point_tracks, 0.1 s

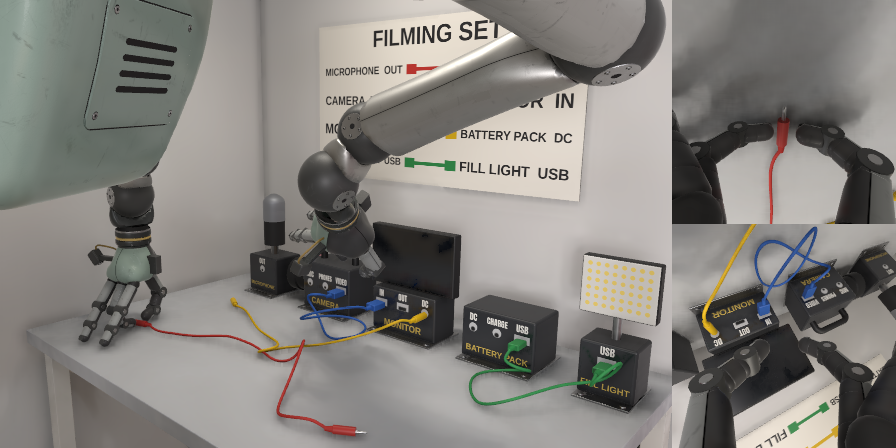R 27 59 978, 15 48 86, -76 -50 41, 28, tips 0 -24 145, 23 102 129, 0 22 146, -23 103 129. L -352 178 1111, -1 98 21, 42 -18 89, 19, tips 0 20 129, 23 -101 131, 0 -17 129, -23 -102 130. Base. Camera 395, 0 -98 -20
0: (340.8, 223.7, 0.874)
1: (363.9, 268.4, 0.968)
2: (340.3, 252.5, 0.988)
3: (0.000, -0.024, 0.145)
4: (0.023, 0.102, 0.129)
5: (0.000, 0.022, 0.146)
6: (-0.023, 0.103, 0.129)
10: (133.7, 258.0, 1.086)
11: (145.2, 319.5, 1.128)
12: (129.8, 326.6, 1.094)
13: (0.000, 0.020, 0.129)
14: (0.023, -0.101, 0.131)
15: (0.000, -0.017, 0.129)
16: (-0.023, -0.102, 0.130)
base: (0.000, 0.000, 0.000)

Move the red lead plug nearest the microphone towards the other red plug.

0: (340.4, 223.6, 0.874)
1: (363.7, 268.3, 0.967)
2: (339.8, 252.2, 0.987)
3: (0.000, -0.023, 0.145)
6: (-0.023, 0.103, 0.128)
10: (133.7, 259.9, 1.086)
11: (144.2, 321.8, 1.126)
12: (130.9, 328.1, 1.096)
13: (0.000, 0.016, 0.129)
14: (0.023, -0.102, 0.129)
15: (0.000, -0.014, 0.130)
16: (-0.023, -0.102, 0.129)
